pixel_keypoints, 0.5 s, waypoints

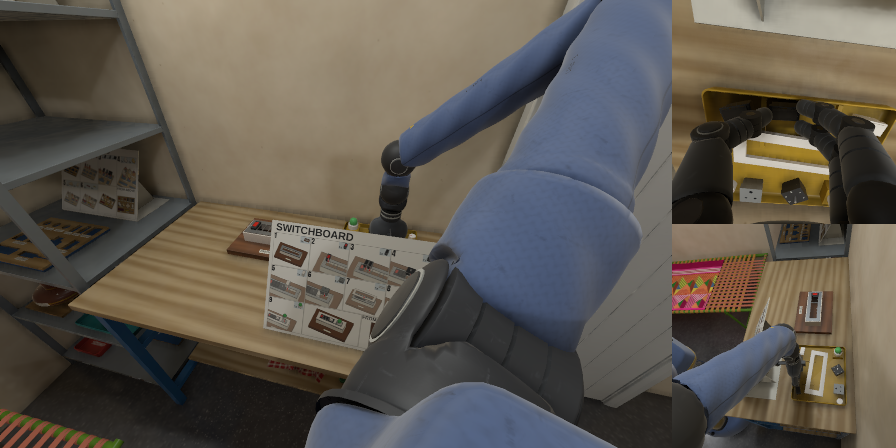R 158 122 851, 0 81 59, -98 -11 15, 30, tips 0 -27 176, 15 26 178, -15 26 178. Head -58 36. Camera 649, 0 -81 -59

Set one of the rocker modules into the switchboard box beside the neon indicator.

R547509508550554506538549510t500500500i500500500m500500500 E501500
